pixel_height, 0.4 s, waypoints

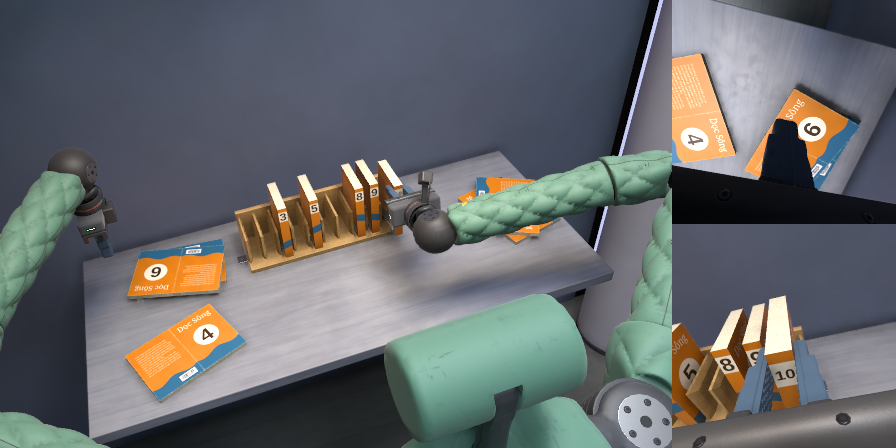R 68 901 1138, -31 20 93, 95 0 32, 20. L -552 887 972, 0 100 0, -31 0 95, 0. Base. Camera 1067, -5 66 75, 100 8 0

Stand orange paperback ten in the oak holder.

R386183146500500500494 L106250181500501500500 B500500500
